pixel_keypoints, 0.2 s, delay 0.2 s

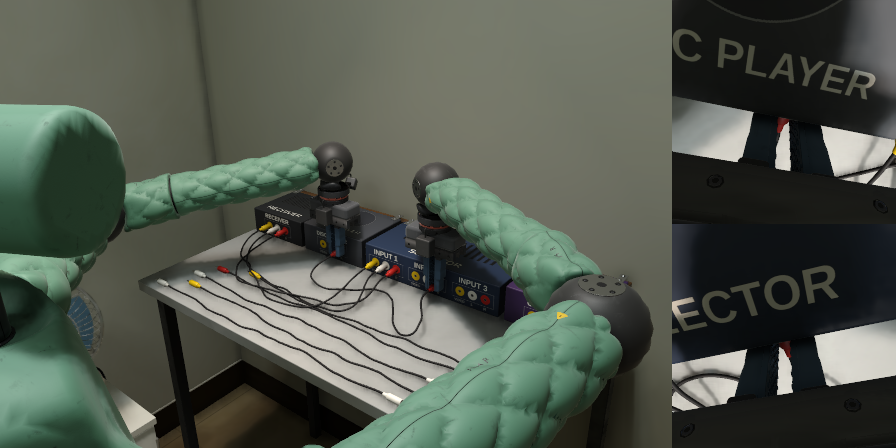R 197 119 1246, 4 92 39, 74 23 -63, 11. L 1 58 1410, 4 91 40, 75 24 -62, 11. Base. Camera 1431, -5 -92 -40

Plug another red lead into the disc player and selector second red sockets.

R598505501587582504606592497 L497463500508540496493533503 B500500500
